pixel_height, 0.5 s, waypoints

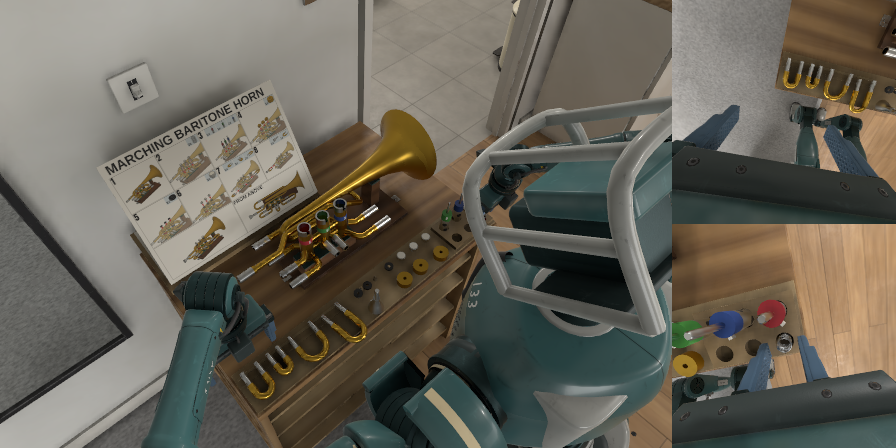R 344 993 785, -11 99 13, 77 0 64, 36. L -184 790 327, 0 100 1, 77 0 64, 110. Base. Camera 1037, -2 80 60, 100 3 0

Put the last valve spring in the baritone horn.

R482214030500500500482 L240354247 B500500500
